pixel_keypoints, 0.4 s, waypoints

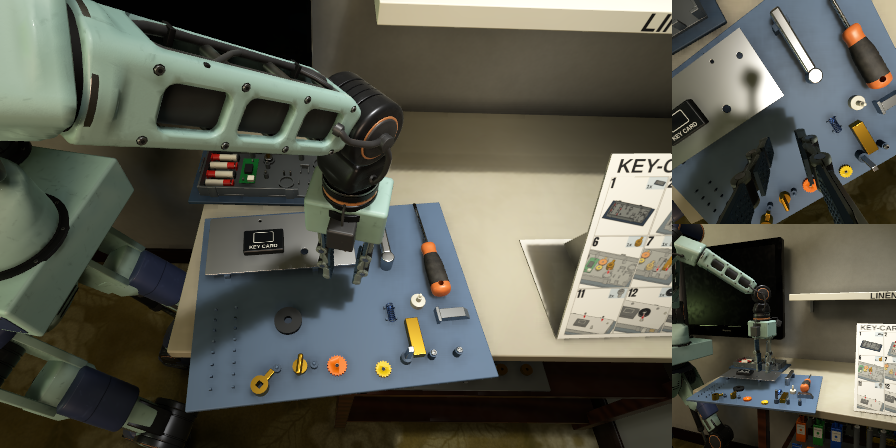R 11 66 594, -3 59 81, 98 19 -11, 33. Base. Camera 613, 3 -59 -81

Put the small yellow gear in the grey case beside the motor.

R566631352533678379571692376
